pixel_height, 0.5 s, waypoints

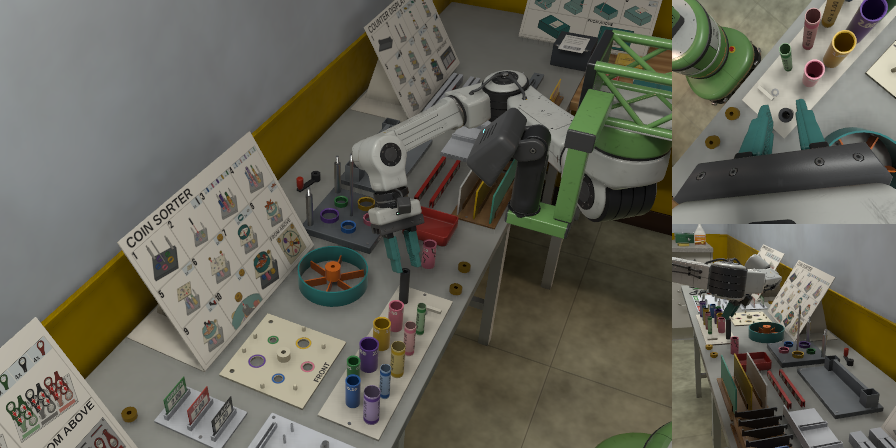R 130 988 1122, 21 86 -46, -91 0 -41, 32. Base. Camera 1098, -1 62 78, 100 1 0

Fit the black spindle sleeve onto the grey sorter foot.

R404272085500500500480 B500500500
